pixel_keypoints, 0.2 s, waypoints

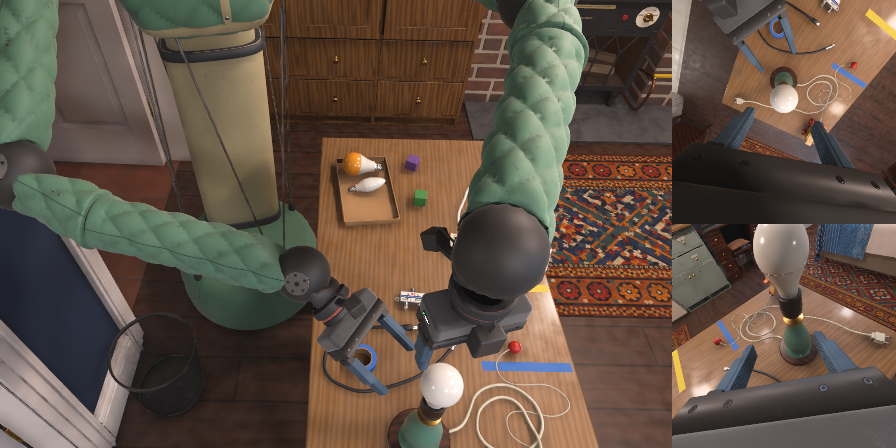R 91 225 809, 69 71 10, -56 62 -55, 80. L 149 158 631, -1 64 77, 97 -18 17, 80. Base. Camera 930, 1 -65 -76

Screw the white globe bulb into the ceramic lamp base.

R504632500570672500540746500 L639608501654670501580699500 B500500500
